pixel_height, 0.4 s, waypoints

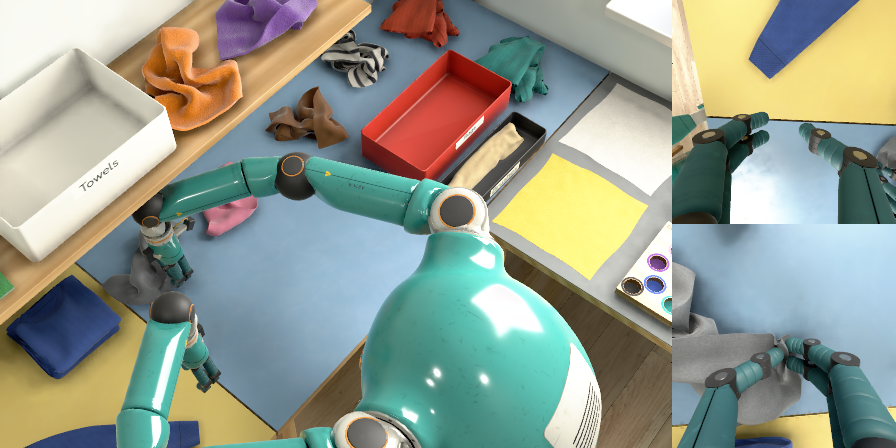R -411 1600 986, 3 100 -4, 75 -4 -66, 1, tips 0 -9 143, 12 9 144, -12 9 144. L -323 1499 708, -1 100 1, -76 -1 65, 33, tips 0 25 146, 12 -25 147, -12 -24 147. Base. Camera 1614, -3 82 57, 100 4 0

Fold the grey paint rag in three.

R174274015500500500499t500505498i500497499m500497499 L194371115500500500501t500499500i500501500m500501500 B500500500
